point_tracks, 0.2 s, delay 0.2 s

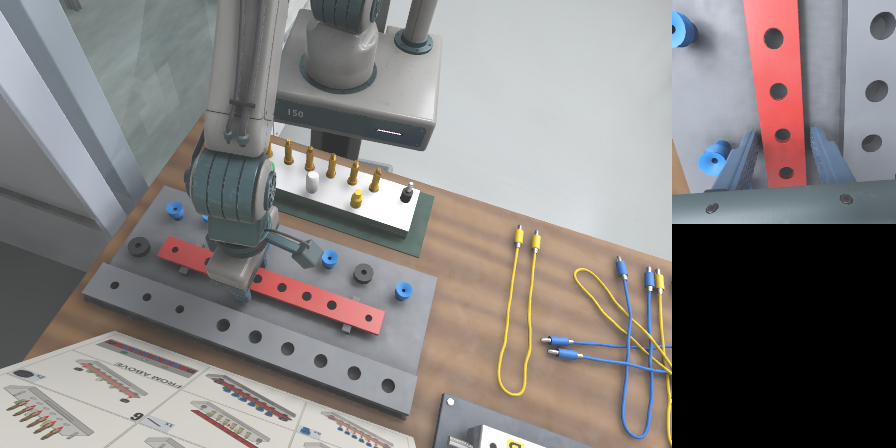R -122 77 612, -9 52 85, -31 79 -52, 48. Camera 588, 9 -52 -85
0: (242.4, 234.8, 0.510)
1: (260.0, 256.5, 0.630)
2: (240.5, 296.9, 0.595)

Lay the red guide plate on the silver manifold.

0: (242.9, 234.4, 0.511)
1: (256.5, 264.2, 0.623)
2: (244.6, 288.3, 0.602)
